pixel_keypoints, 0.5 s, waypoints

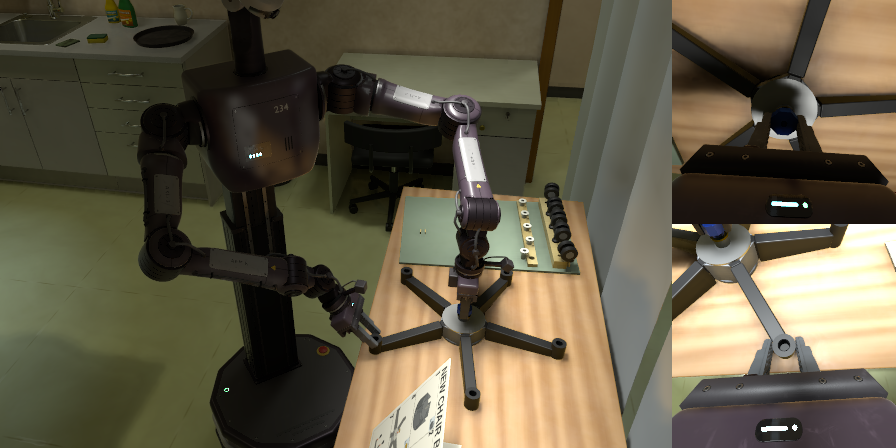R 92 276 1480, 66 68 32, -20 57 -80, 33. L 319 209 1504, 3 81 58, -19 57 -80, 35. Base. Camera 1127, -4 -82 -58

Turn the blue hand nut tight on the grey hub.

R504620500538657498534676502 L631569500621630506631617493 B500500500
